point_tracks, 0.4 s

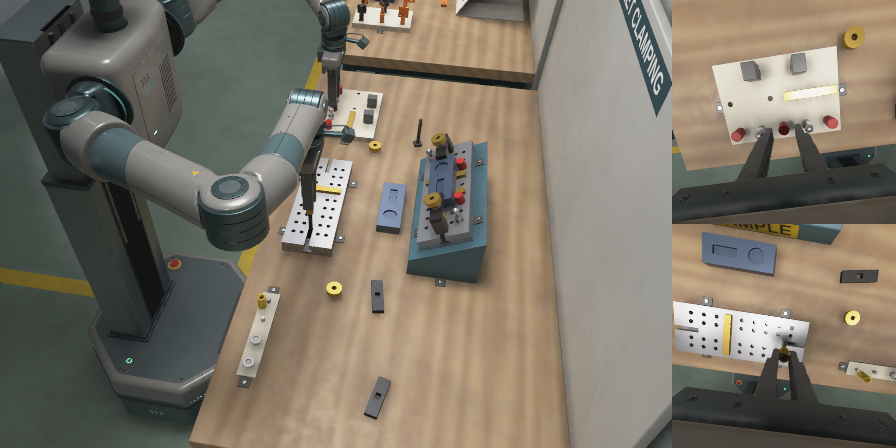R -61 -53 1383, -1 69 72, -17 71 -68, 17. L -6 -373 1778, -1 69 72, -18 71 -68, 38. Base. Camera 1936, 1 -69 -72
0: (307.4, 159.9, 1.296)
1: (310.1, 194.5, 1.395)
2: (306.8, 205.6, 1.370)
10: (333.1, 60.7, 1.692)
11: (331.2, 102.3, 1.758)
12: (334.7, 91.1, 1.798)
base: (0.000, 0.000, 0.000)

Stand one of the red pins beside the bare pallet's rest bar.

0: (308.2, 174.7, 1.326)
1: (310.0, 210.0, 1.420)
2: (308.3, 216.0, 1.406)
10: (332.8, 67.6, 1.708)
11: (332.0, 104.9, 1.788)
12: (333.2, 101.0, 1.802)
